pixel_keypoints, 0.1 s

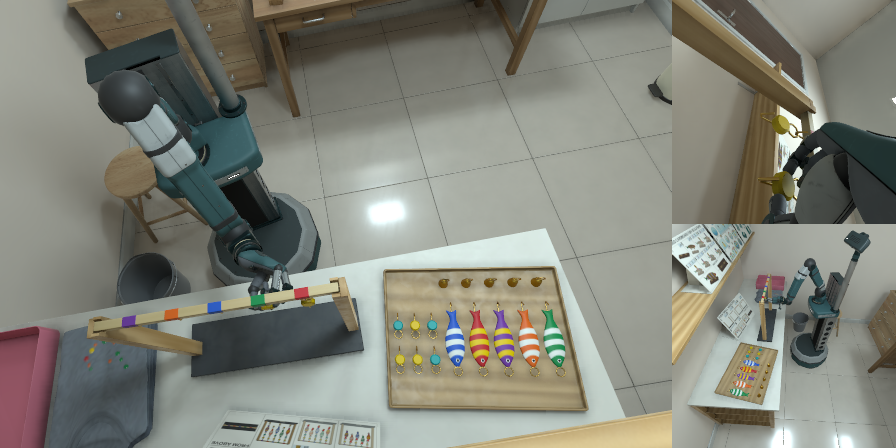R -136 171 744, 2 86 -51, 81 -31 -50, 13, tips 16 26 107, 18 66 108, 6 44 68. Base. Camera 1908, -10 -40 -91

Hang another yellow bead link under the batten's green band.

R436546500424629502438624498t500497501i500503499m500500500 B500500500
